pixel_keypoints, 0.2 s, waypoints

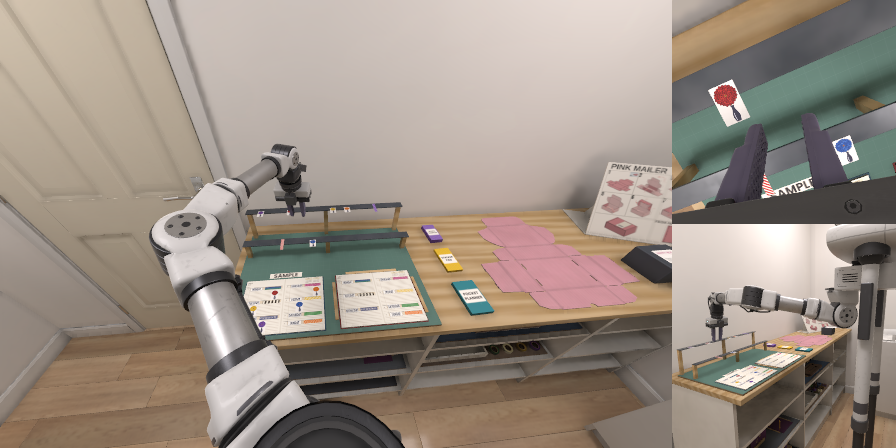R -136 -41 798, 4 66 75, 100 4 -8, 29. Base. Camera 1477, 0 -78 -63

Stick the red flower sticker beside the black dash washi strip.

R448437522447476519461475526 B500500500
